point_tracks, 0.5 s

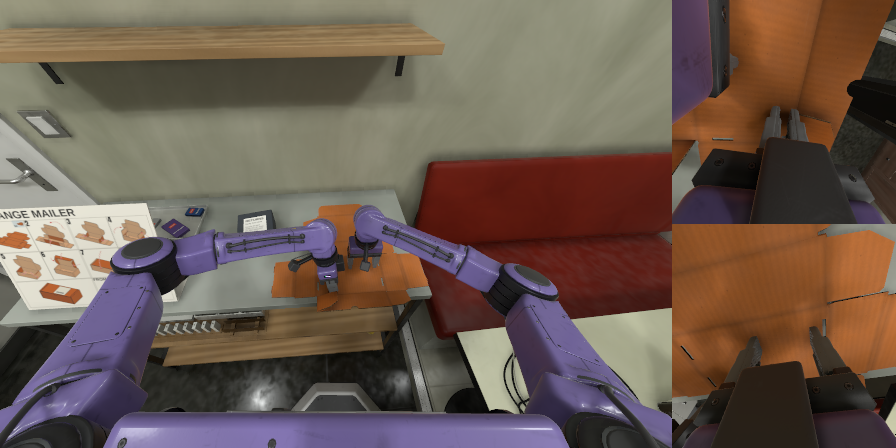R 87 130 741, 0 65 76, 100 -5 4, 70. L -9 187 684, 15 76 63, 6 63 -77, 14. Base. Camera 662, 0 -65 -76
0: (364.9, 240.8, 0.650)
1: (347.6, 263.0, 0.739)
2: (374.7, 261.5, 0.743)
10: (325.1, 258.2, 0.608)
11: (332.3, 289.0, 0.671)
12: (331.7, 279.7, 0.697)
base: (0.000, 0.000, 0.000)

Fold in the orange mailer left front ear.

0: (364.5, 242.5, 0.657)
1: (347.6, 264.3, 0.746)
2: (374.4, 262.8, 0.749)
10: (316.5, 232.1, 0.593)
11: (324.9, 266.2, 0.655)
12: (324.6, 257.5, 0.682)
